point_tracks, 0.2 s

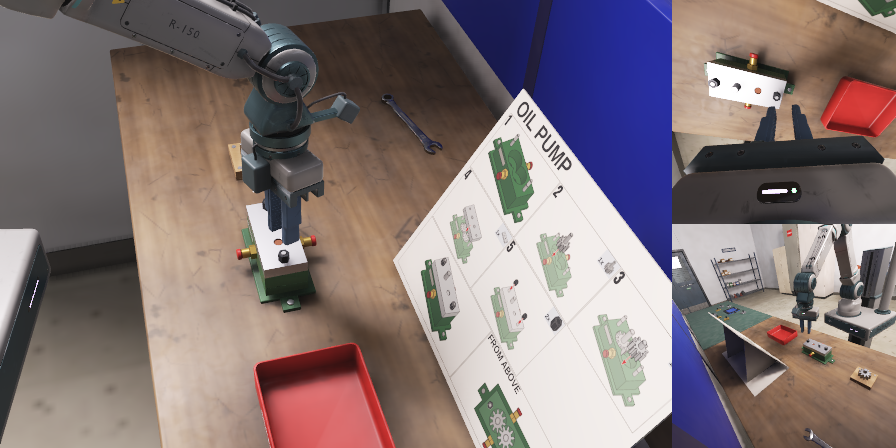R -65 4 1018, -1 79 62, 57 51 -64, 22. Camera 830, 1 -72 -69
0: (279.8, 144.5, 0.943)
1: (273.6, 217.5, 1.031)
2: (291.8, 235.0, 1.004)

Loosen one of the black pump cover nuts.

0: (280.6, 149.8, 0.945)
1: (277.6, 216.8, 1.039)
2: (288.5, 237.9, 1.010)
